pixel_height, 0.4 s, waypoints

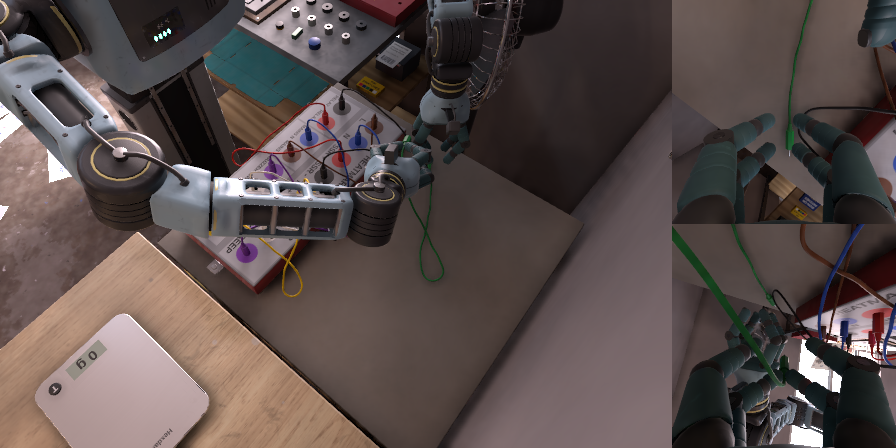R 92 629 485, 29 50 81, -96 15 25, 44, tips 19 -30 131, 19 30 131, -19 8 126, -19 -8 126. L 167 698 548, 0 98 -21, -100 0 1, 18, tips 19 17 131, 19 -17 131, -19 -17 131, -19 17 131. Base. Camera 751, -3 87 49, 100 4 0

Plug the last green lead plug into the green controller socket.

R403155122500499500499t500500500i500500500m500484490r500516490 L439155036500500500501t500500500i500500500m500500500r500500500 B500500500
